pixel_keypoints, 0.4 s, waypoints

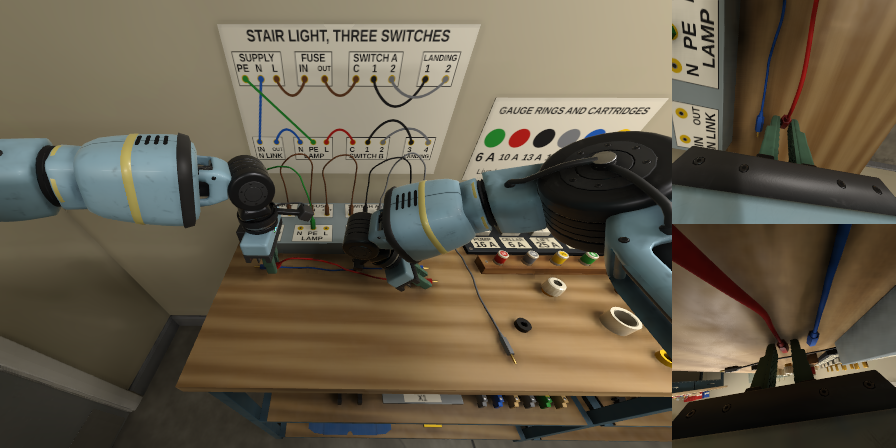R 204 128 538, 73 50 46, -1 -66 75, 19. L -140 89 508, 0 75 66, -1 66 -75, 12. Base. Head 0 42. Camera 470, 0 -74 -67

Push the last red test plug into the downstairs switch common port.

R554546501587586515584575488 L425498500436565509437553491 B500500500 E500500
